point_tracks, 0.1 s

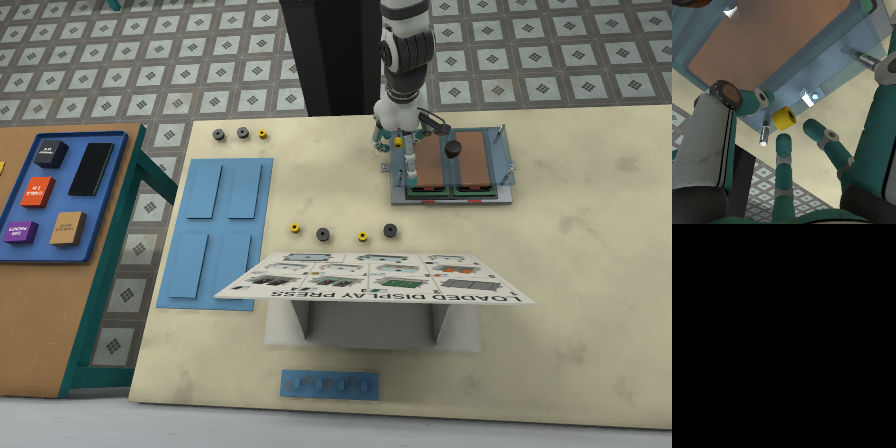R 138 -186 803, 10 39 91, -99 -8 14, 42, tips 0 -28 147, 113 -37 129, 17 24 147, -17 23 147, -112 -36 130. Base. Camera 739, -10 -39 -92
0: (400.6, 102.3, 0.693)
1: (410.9, 140.5, 0.798)
2: (382.9, 139.2, 0.807)
3: (0.000, -0.028, 0.147)
4: (0.113, -0.037, 0.129)
5: (0.017, 0.024, 0.147)
6: (-0.017, 0.023, 0.147)
7: (-0.112, -0.036, 0.130)
base: (0.000, 0.000, 0.000)

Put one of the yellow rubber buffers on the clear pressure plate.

0: (400.4, 102.7, 0.694)
1: (409.5, 140.7, 0.799)
2: (383.8, 139.5, 0.807)
3: (0.000, -0.024, 0.147)
5: (0.015, 0.020, 0.147)
6: (-0.015, 0.021, 0.147)
7: (-0.112, -0.036, 0.129)
